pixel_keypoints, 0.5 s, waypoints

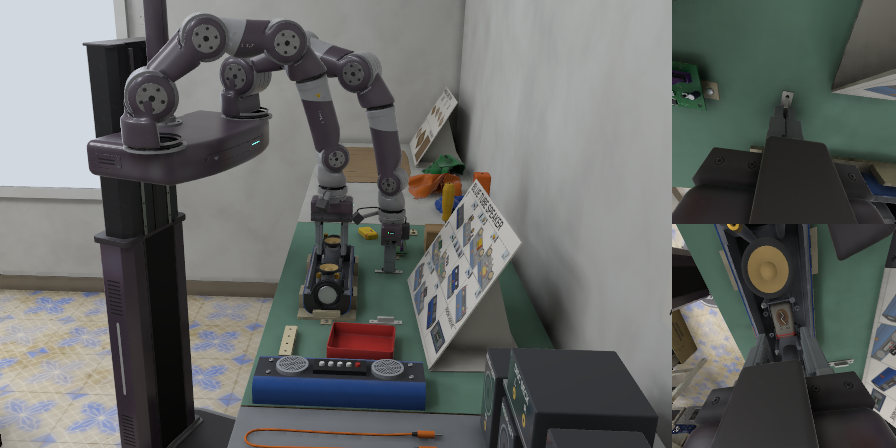R -10 57 1627, -1 94 33, 100 3 -4, 46. L 136 107 1755, -1 94 33, -6 33 -94, 5. Base. Camera 697, 1 -94 -33

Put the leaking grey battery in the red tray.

R495501512 L554496500552564502552560498 B500500500
